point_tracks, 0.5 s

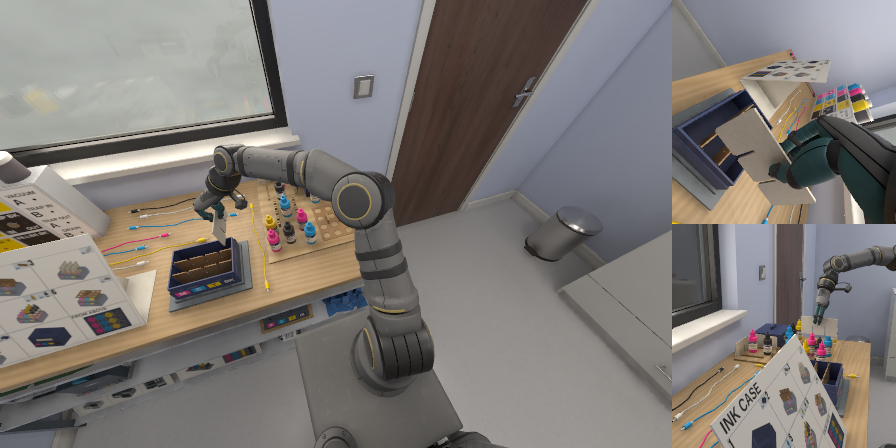R -335 -20 634, -7 46 89, -96 22 -19, 0, tips 13 34 104, 20 46 105, 5 45 105. Base. Camera 711, 0 -63 -78
0: (195.9, 191.0, 0.528)
1: (220.2, 215.1, 0.636)
2: (212.7, 216.6, 0.632)
3: (0.013, 0.034, 0.104)
4: (0.020, 0.046, 0.105)
5: (0.005, 0.045, 0.105)
base: (0.000, 0.000, 0.000)

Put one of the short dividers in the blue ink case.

0: (185.8, 225.3, 0.562)
1: (210.2, 242.6, 0.670)
2: (203.1, 244.2, 0.667)
3: (0.014, 0.044, 0.100)
4: (0.019, 0.041, 0.103)
5: (0.005, 0.041, 0.103)
